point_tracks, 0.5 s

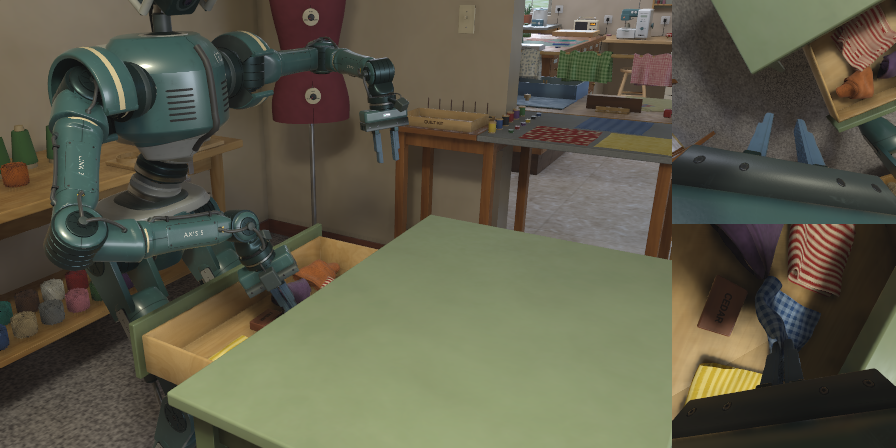R -91 169 1310, 45 80 41, 87 -49 0, 4. L 129 -168 1611, 13 95 28, -95 20 -24, 31. Base. Camera 1362, -2 -94 -35
0: (261.0, 260.8, 1.261)
1: (285.1, 309.2, 1.310)
2: (295.3, 303.5, 1.310)
10: (381.7, 107.5, 1.577)
11: (377.3, 157.4, 1.605)
12: (396.2, 153.9, 1.617)
base: (0.000, 0.000, 0.000)

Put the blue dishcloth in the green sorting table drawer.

0: (252.6, 272.0, 1.258)
1: (277.8, 319.6, 1.307)
2: (286.5, 314.6, 1.307)
10: (381.7, 107.4, 1.577)
11: (377.3, 157.3, 1.605)
12: (396.2, 153.8, 1.617)
